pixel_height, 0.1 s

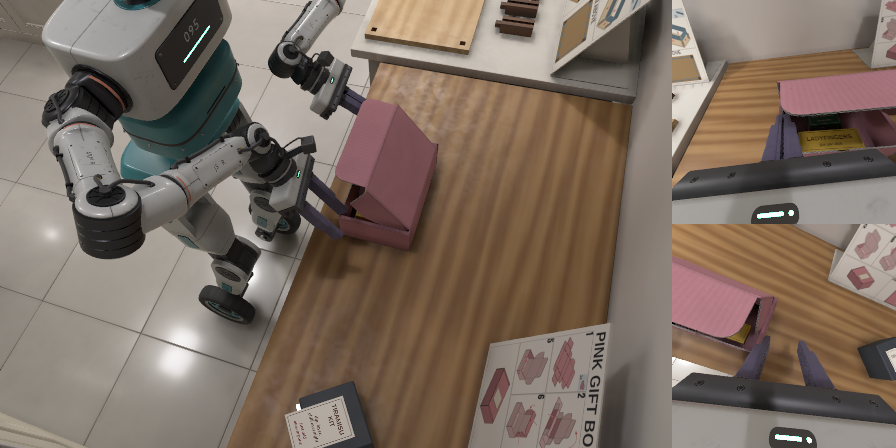R -98 974 549, 52 83 -18, -14 -12 -98, 51. L 7 989 811, 79 56 -26, -29 -3 -96, 2. Base. Camera 1133, -9 87 48, 99 10 0

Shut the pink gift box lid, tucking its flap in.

R339214190494480518500 L383120143500500500498 B500500500
